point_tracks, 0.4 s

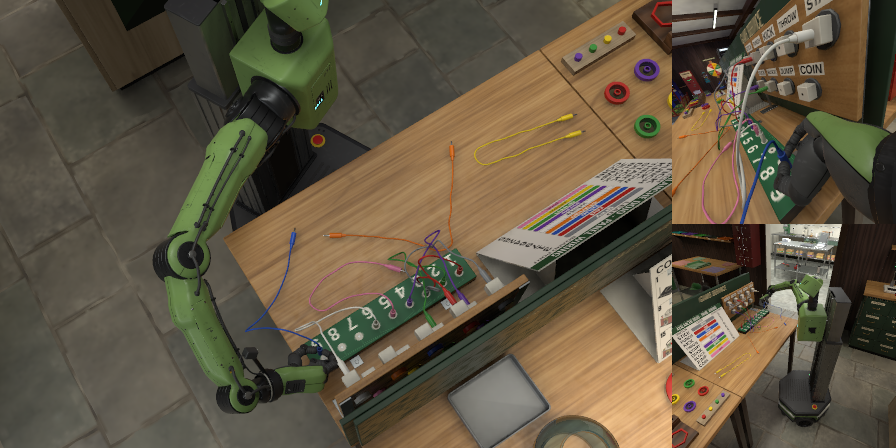R -31 264 1640, 30 -42 86, 94 27 -19, 0, tips 18 36 106, 19 58 109, 7 45 62, -10 43 56. Base. Camera 2512, -6 -36 -93
0: (301.2, 382.6, 1.537)
1: (315.6, 347.0, 1.642)
2: (324.6, 349.9, 1.638)
3: (0.018, 0.036, 0.106)
4: (0.019, 0.058, 0.109)
5: (0.007, 0.045, 0.062)
6: (-0.010, 0.043, 0.056)
base: (0.000, 0.000, 0.000)

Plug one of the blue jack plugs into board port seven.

0: (338.9, 358.6, 1.559)
1: (352.5, 327.1, 1.665)
2: (361.3, 330.3, 1.660)
3: (0.019, 0.046, 0.101)
4: (0.019, 0.049, 0.104)
